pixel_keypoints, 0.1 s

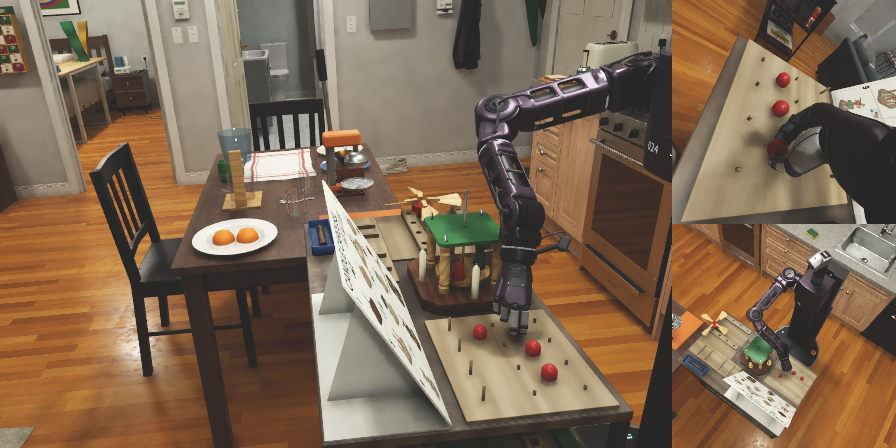R 337 186 992, 10 85 52, -33 52 -78, 19, tips 13 23 104, 20 55 105, 5 55 105, -9 34 54, -18 33 49. Base. Camera 617, -5 -91 -40

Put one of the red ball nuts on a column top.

R685570499681642493679654505t501508498i499495499m500497499r500500499l501500499 B500500500
